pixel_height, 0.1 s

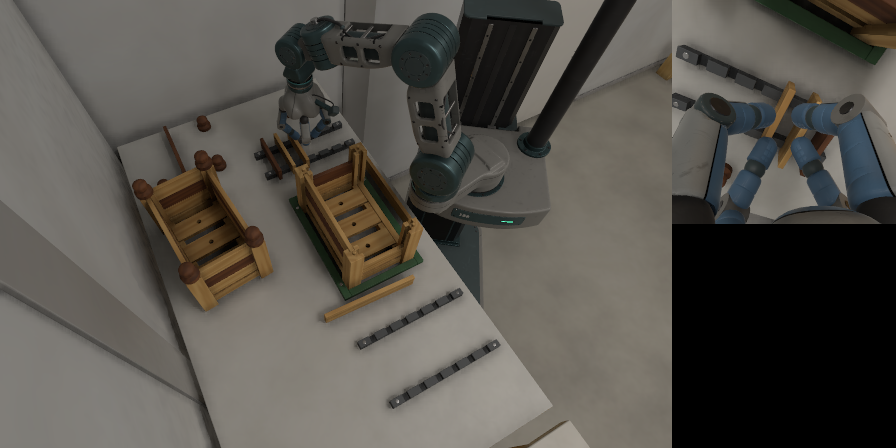R -75 846 780, 1 100 0, -99 1 -14, 27, tips 0 -24 157, 23 0 158, 0 23 157, -23 0 157. Base. Camera 979, 1 86 51, 100 -1 0

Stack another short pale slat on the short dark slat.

R298130106501537501501t500499500i500500500m500500500r500500500 B500500500
